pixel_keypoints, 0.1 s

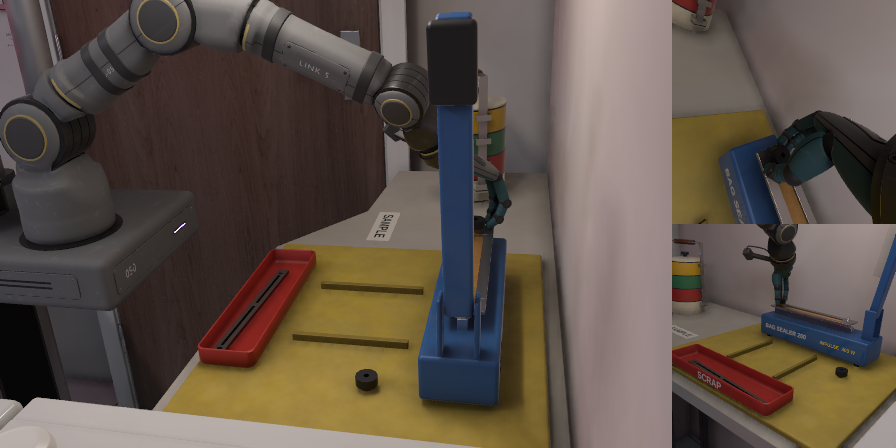R 193 -4 961, 5 93 38, 97 -14 22, 29, tips 14 19 104, 18 63 105, 3 59 105. Base. Camera 491, -7 -92 -39

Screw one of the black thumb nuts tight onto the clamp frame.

R638367495630496495643489498t500511498i500492499m500497499 B500500500
